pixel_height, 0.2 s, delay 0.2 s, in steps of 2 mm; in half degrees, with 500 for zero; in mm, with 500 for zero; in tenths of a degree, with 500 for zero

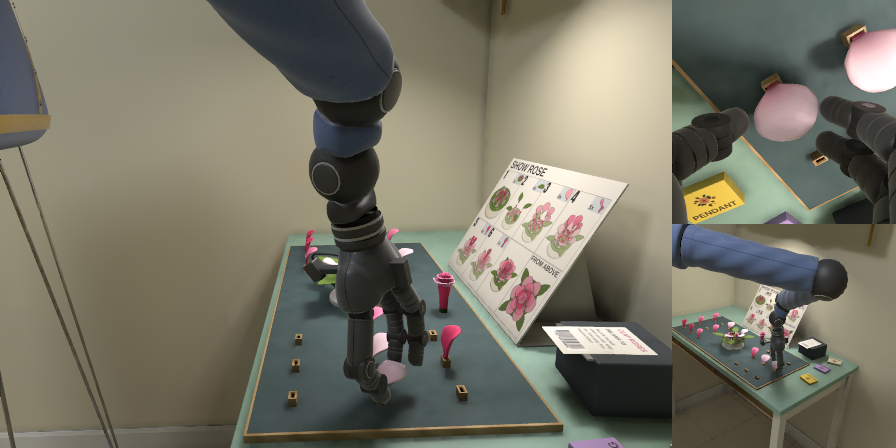R 66 313 521, 22 97 8, 50 -19 85, 54, tips 0 -39 176, 15 37 178, -15 38 178. Base. Camera 1174, 0 23 97, 100 2 0

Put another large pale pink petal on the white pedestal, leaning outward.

R392368430500500500489t500506500i500495500m500493500 B500500500
